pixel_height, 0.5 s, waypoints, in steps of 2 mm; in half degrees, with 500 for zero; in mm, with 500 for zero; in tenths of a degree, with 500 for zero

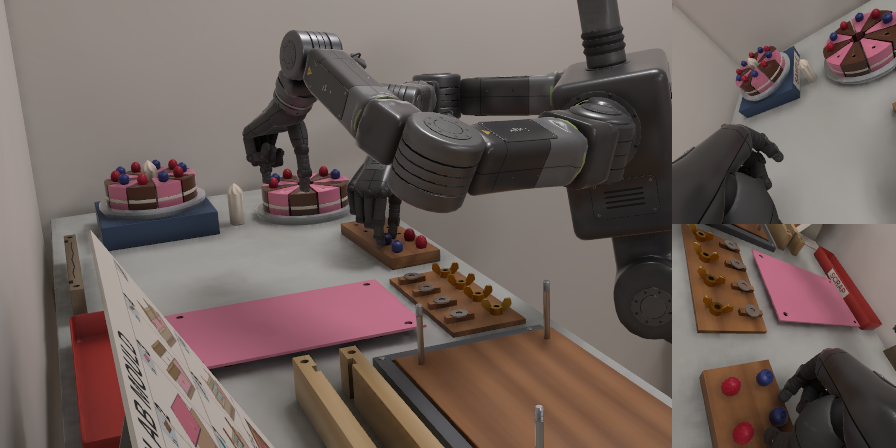R 51 440 1441, 0 100 0, -46 0 -89, 16, tips 15 25 124, 15 69 126, 6 43 74, -10 40 66, -21 39 60. L -103 324 1395, 0 100 0, 67 0 -74, 53, tips 15 -1 124, 15 -93 125, 6 -44 74, -10 -40 66, -21 -39 59. Base. Camera 1337, -2 28 96, 100 7 0

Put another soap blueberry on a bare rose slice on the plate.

R385234449500500500490t500506500i500491500m500500500r500499499l500500500 L284179506500500500501t500501500i500500500m500500500r500500499l500500500 B500500500
